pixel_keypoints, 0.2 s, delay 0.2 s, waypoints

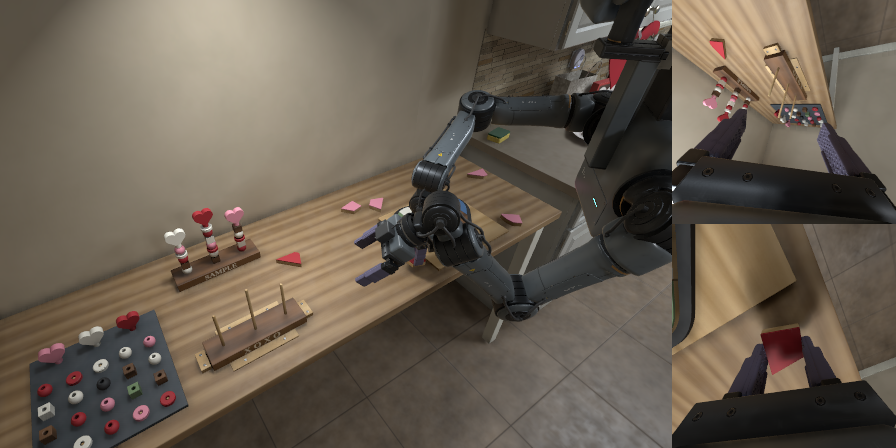R 245 98 1192, 0 77 64, 25 61 -75, 46. L 59 81 848, -69 49 53, -1 73 -69, 94. Base. Camera 903, -1 -77 -64

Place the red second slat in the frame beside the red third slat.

R593479538581518526597528545 L568515500 B500500500
